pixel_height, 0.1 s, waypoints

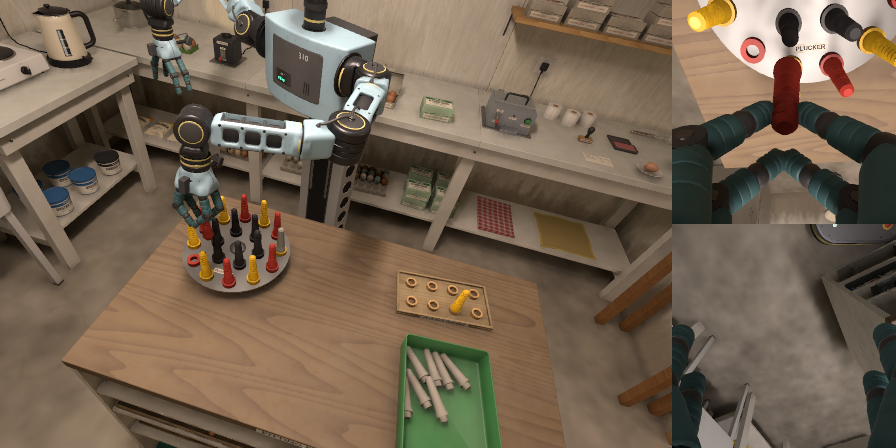R -459 562 1155, 0 100 0, 76 0 -65, 112, tips 19 -66 131, 19 66 131, -19 66 131, -19 -66 131. L -236 607 594, -6 99 -16, 94 0 -35, 10, tips 18 14 129, 19 -12 130, -19 -5 128, -19 5 128. Base. Camera 829, 9 70 71, 99 -13 0

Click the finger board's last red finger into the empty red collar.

R171081267500500500500 L180234156499502501490t500478489i500536475m500530476r500469477 B500500500
